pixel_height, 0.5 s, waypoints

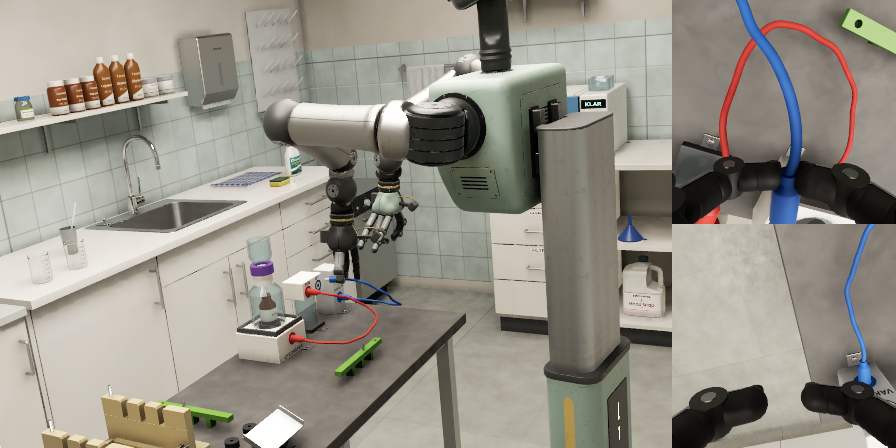R 83 608 2183, -7 100 5, -64 -1 -77, 18, tips 0 -19 129, 23 102 129, 0 17 131, -23 102 129. L -52 634 1949, -9 99 -7, -18 -8 -98, 4, tips 0 14 128, 23 -78 146, 0 -8 130, -23 -78 145. Base. Camera 792, -3 24 97, 99 11 0

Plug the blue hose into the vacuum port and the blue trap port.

R410220229500510499499t500499501i500500500m500500500r500500500 L347288108491530503496t500481487i500500499m500528476r500500500 B500500500
